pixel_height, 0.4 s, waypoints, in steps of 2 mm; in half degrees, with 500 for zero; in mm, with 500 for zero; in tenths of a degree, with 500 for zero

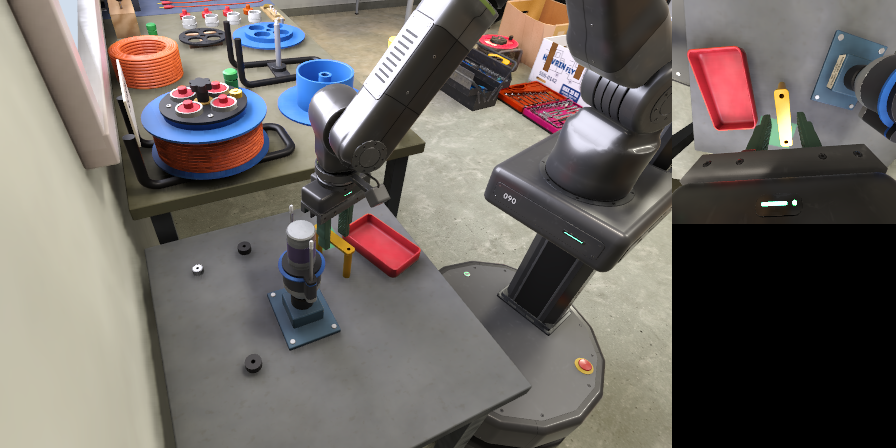R 19 501 504, 0 100 -1, -71 0 -70, 36. Base. Camera 1265, 3 69 73, 100 -4 0

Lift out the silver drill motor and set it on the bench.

R336226402500516500515 B500500500
